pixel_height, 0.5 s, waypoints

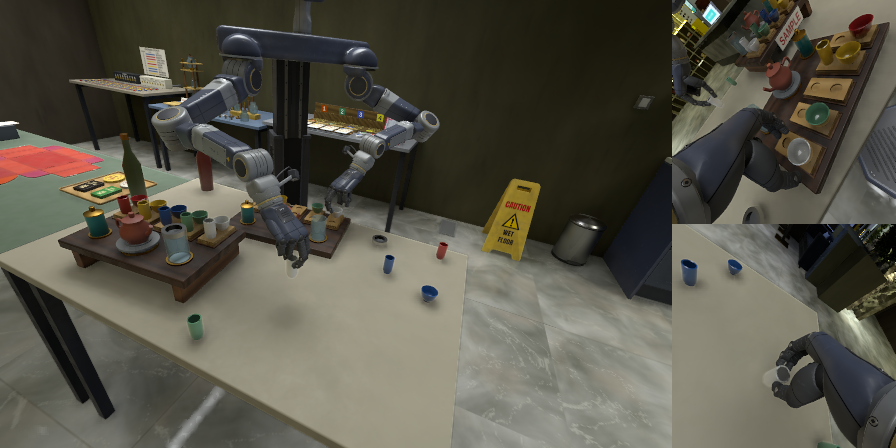R -68 442 595, 0 100 -1, 78 -1 -62, 21, tips 15 29 124, 24 65 125, 6 65 125, -10 41 57, -22 41 51. L 51 473 965, 0 100 0, 78 -1 62, 61, tips 15 -8 124, 24 -84 125, 7 -85 125, -10 -41 61, -22 -40 55. Base. Camera 560, 4 49 87, 100 -9 0

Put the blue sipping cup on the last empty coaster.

R308225152501474500485t501512497i499494498m500495498r500502499l500501499 L359217099500460500501t500500500i500499500m500499500r500500505l501501503 B500500500
